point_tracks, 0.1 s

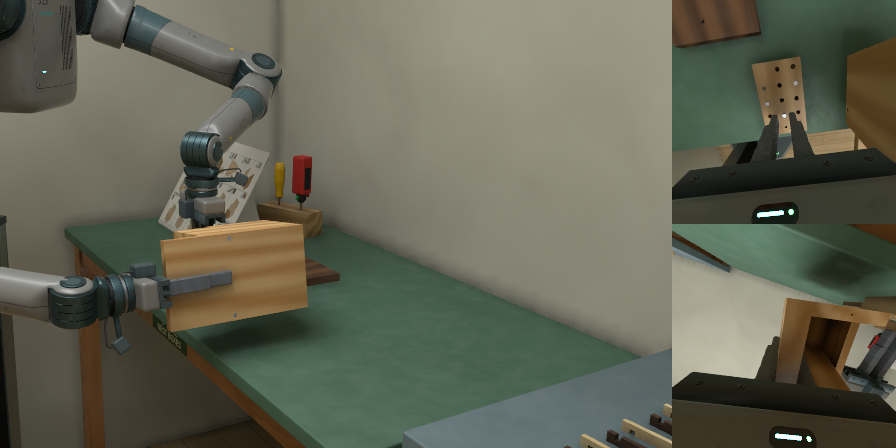R -203 94 1419, 84 -13 53, -54 -6 84, 18. L -280 101 1683, -3 97 24, 54 22 -81, 20. Base. Camera 599, 3 -97 -25
0: (155.4, 287.3, 1.356)
1: (225.0, 277.2, 1.403)
2: (216.0, 274.7, 1.435)
10: (201.1, 215.3, 1.654)
11: (205.5, 273.6, 1.667)
12: (197.7, 268.4, 1.699)
base: (0.000, 0.000, 0.000)

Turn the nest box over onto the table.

0: (151.9, 303.3, 1.362)
1: (219.5, 293.0, 1.416)
2: (214.9, 287.3, 1.431)
10: (201.1, 215.4, 1.654)
11: (205.4, 273.6, 1.667)
12: (197.6, 268.4, 1.699)
base: (0.000, 0.000, -0.001)
